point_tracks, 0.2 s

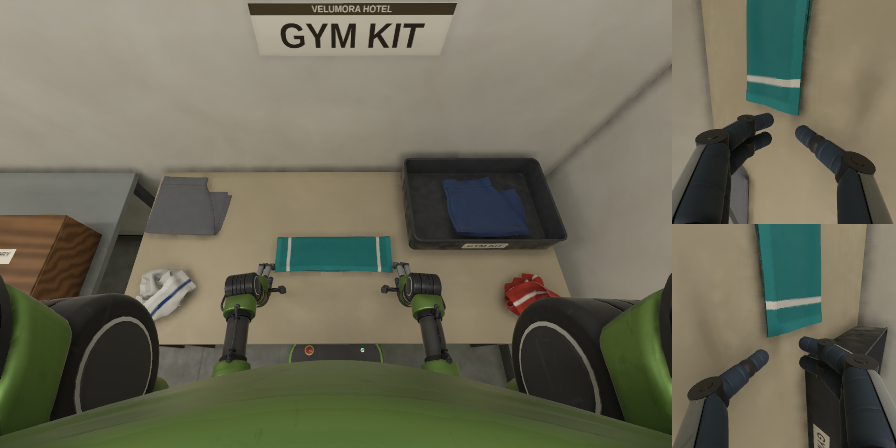R 213 172 980, -6 -27 96, 0 -96 -27, 33, tips 0 -26 145, 12 25 147, -12 24 146. L -227 173 979, 7 -28 96, 0 96 28, 24, tips 0 21 145, 12 -20 146, -12 -20 146. Base. Head 0 64. Camera 1028, 0 -44 -90
0: (407.9, 290.6, 0.865)
1: (396.6, 280.0, 0.987)
2: (397.5, 266.0, 0.973)
3: (0.000, -0.026, 0.145)
4: (0.012, 0.025, 0.147)
5: (-0.012, 0.024, 0.146)
10: (257.3, 290.9, 0.864)
11: (269.3, 279.2, 0.985)
12: (268.5, 267.4, 0.973)
13: (0.000, 0.021, 0.145)
14: (0.012, -0.020, 0.146)
15: (-0.012, -0.020, 0.146)
base: (0.000, 0.000, 0.000)
head: (-0.001, 1.117)

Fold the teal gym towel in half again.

0: (406.9, 288.8, 0.866)
1: (395.9, 280.3, 0.991)
2: (398.2, 261.8, 0.971)
3: (0.000, -0.034, 0.145)
4: (0.012, 0.033, 0.147)
5: (-0.012, 0.033, 0.146)
10: (257.3, 291.0, 0.864)
11: (269.3, 279.2, 0.986)
12: (268.5, 267.5, 0.973)
13: (0.000, 0.022, 0.145)
14: (0.012, -0.020, 0.147)
15: (-0.012, -0.021, 0.146)
